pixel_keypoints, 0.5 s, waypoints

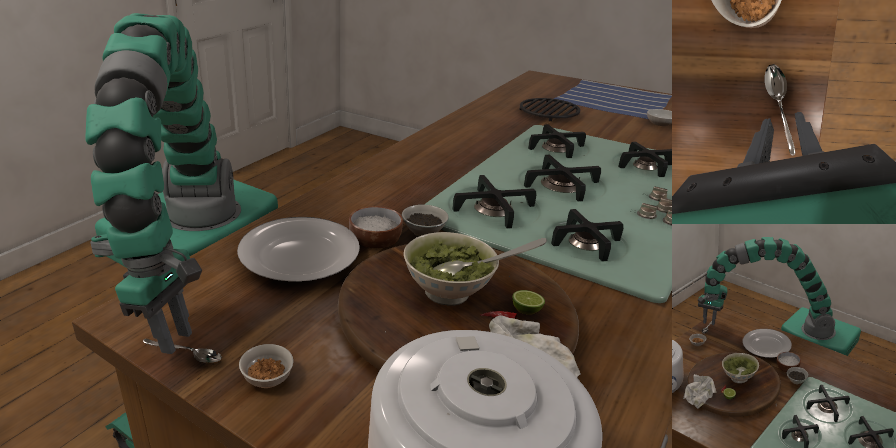R -239 167 886, 15 89 43, -38 45 -81, 31. Camera 1509, 0 -87 -49

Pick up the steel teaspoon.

R318579511348668506332693515
